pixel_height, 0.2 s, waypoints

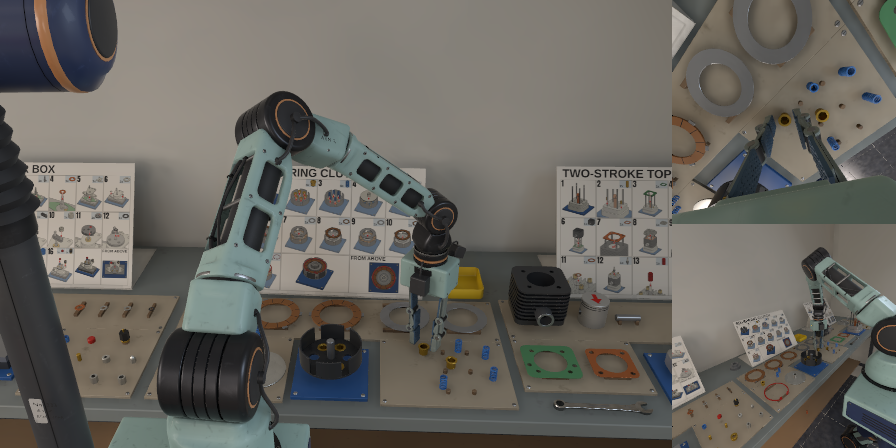R 166 784 1002, 0 100 0, 84 0 -55, 33. Base. Camera 824, -1 47 88, 100 2 0

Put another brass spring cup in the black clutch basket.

R424337035500500500500
